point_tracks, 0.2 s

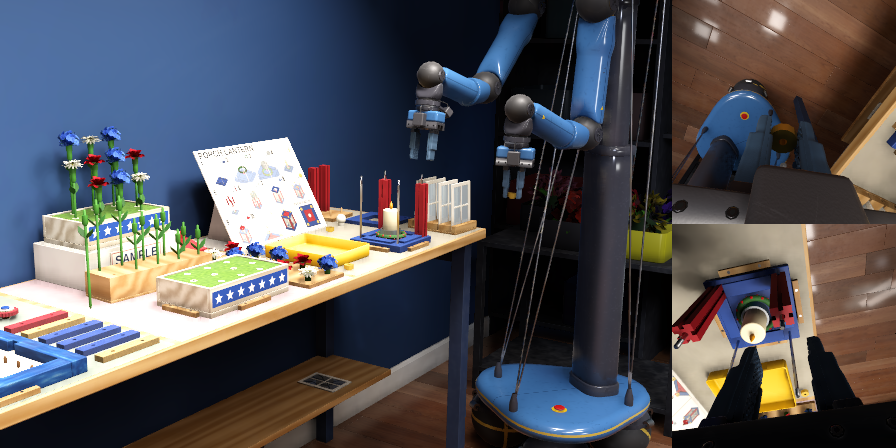R 240 -191 2534, -11 99 5, 81 11 -58, 42. L 467 -80 2408, -5 98 17, -95 -10 31, 24. Base. Camera 1425, 0 -98 -21
0: (425.9, 111.4, 2.528)
1: (411.6, 153.7, 2.552)
2: (430.9, 155.3, 2.516)
10: (515.2, 147.3, 2.388)
11: (503.1, 191.9, 2.415)
12: (519.7, 193.4, 2.402)
base: (0.000, 0.000, 0.000)

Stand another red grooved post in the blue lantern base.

0: (425.7, 111.5, 2.528)
1: (411.3, 153.8, 2.552)
2: (430.8, 155.4, 2.516)
10: (514.9, 147.5, 2.388)
11: (507.3, 192.4, 2.412)
12: (515.0, 193.1, 2.406)
base: (0.000, 0.000, 0.003)
